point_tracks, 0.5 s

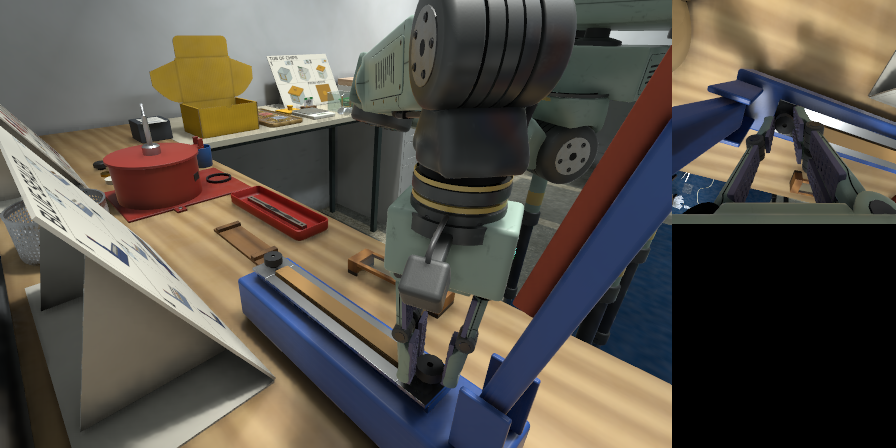R 84 117 323, 0 89 46, -88 -21 42, 22. Base. Camera 1161, 0 -89 -46
0: (450.3, 237.4, 0.268)
1: (455.9, 365.8, 0.314)
2: (407.9, 348.0, 0.332)
base: (0.000, 0.000, 0.000)

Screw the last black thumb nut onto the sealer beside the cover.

0: (449.7, 238.9, 0.268)
1: (432.3, 375.9, 0.306)
2: (427.7, 341.6, 0.340)
